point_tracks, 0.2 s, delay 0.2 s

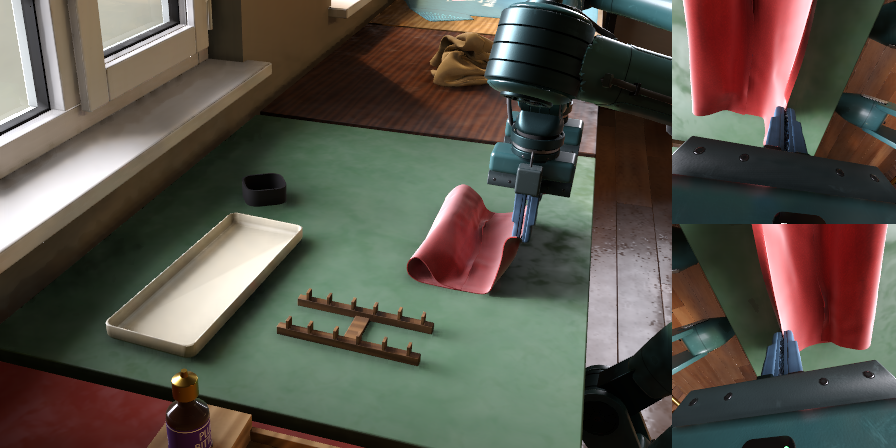R 314 -51 1242, -3 89 46, -95 -17 28, 3. L 265 11 1115, -3 89 46, 94 18 -28, 3. Base. Camera 1380, 2 -89 -46
0: (544.8, 118.7, 1.187)
1: (540.6, 191.9, 1.238)
2: (526.1, 189.7, 1.245)
10: (533.8, 152.0, 1.059)
11: (529.3, 231.9, 1.112)
12: (513.2, 229.0, 1.118)
base: (0.000, 0.000, 0.000)

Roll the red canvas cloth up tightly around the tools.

0: (494.5, 81.5, 1.187)
1: (494.8, 156.2, 1.238)
2: (482.1, 154.8, 1.244)
10: (477.2, 106.6, 1.059)
11: (478.0, 188.8, 1.109)
12: (463.9, 186.9, 1.115)
